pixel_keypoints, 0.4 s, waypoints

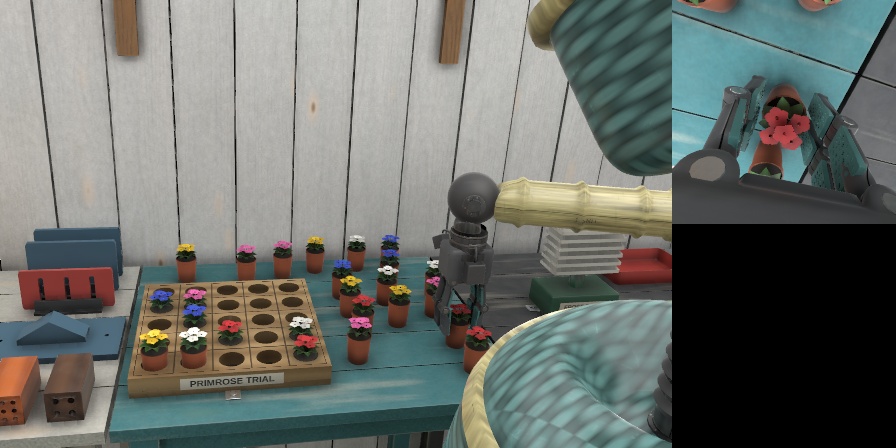R 219 171 1158, -4 93 37, 98 -3 20, 46. Base. Camera 1475, 5 -93 -37

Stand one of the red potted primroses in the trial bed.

R628546498606637499635634498 B500500500
